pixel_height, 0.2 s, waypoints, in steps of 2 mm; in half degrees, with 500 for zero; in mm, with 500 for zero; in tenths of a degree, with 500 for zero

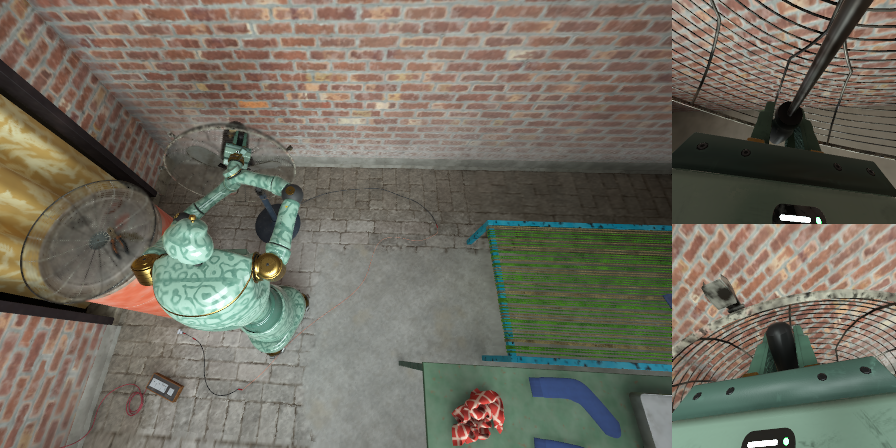R -487 1072 933, 4 -5 100, 90 44 -1, 27. L -505 1108 928, 28 -56 78, -90 -44 1, 27. Base. Camera 2359, -4 91 40, 100 4 0

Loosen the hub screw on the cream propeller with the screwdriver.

R240135642504492499474 L238141624504491500473
